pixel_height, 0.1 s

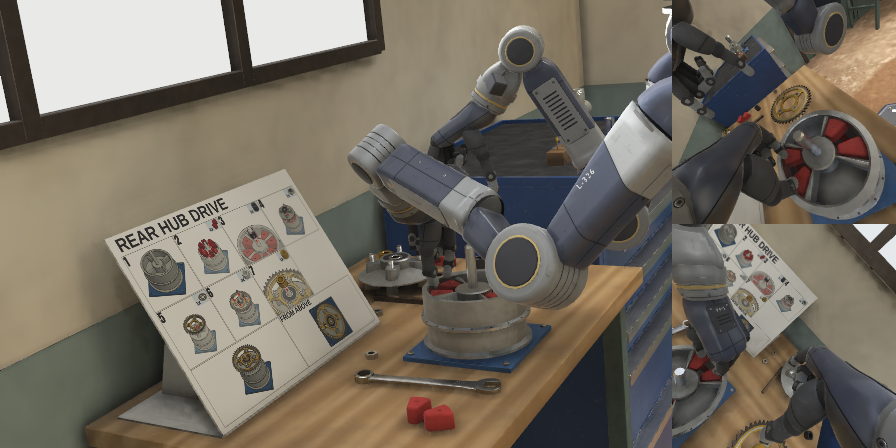R 158 329 1471, 0 100 0, -96 0 30, 64, tips 15 -8 124, 15 100 125, 6 43 75, -10 40 66, -22 39 60. L 104 433 1356, 0 100 0, -52 0 -85, 17, tips 15 -24 124, 15 -70 126, 6 -43 74, -10 -40 66, -21 -39 59. Base. Camera 544, -3 24 97, 99 12 0

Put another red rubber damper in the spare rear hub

R456189202502499500484t500513500i500488500m500500501r500500499l500500499 L438262132500496500499t500500500i500500500m500500500r500500500l500500500 B500500500
